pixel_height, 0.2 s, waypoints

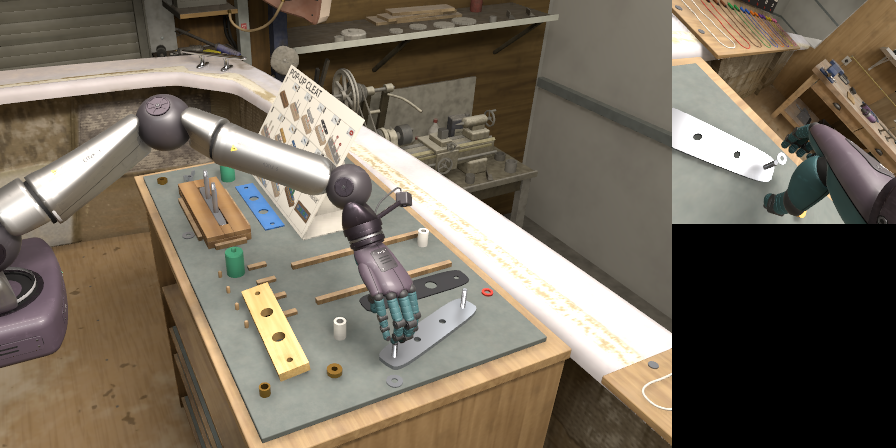R 95 701 841, -3 100 -3, 58 -1 -82, 70, tips 15 4 124, 21 89 125, 4 89 125, -12 90 122, -27 87 110. Base. Camera 792, 0 52 85, 100 0 0

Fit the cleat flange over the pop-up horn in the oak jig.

R395324091503485497500t500500500i500500500m500501500r500500500l500503499 B500501500
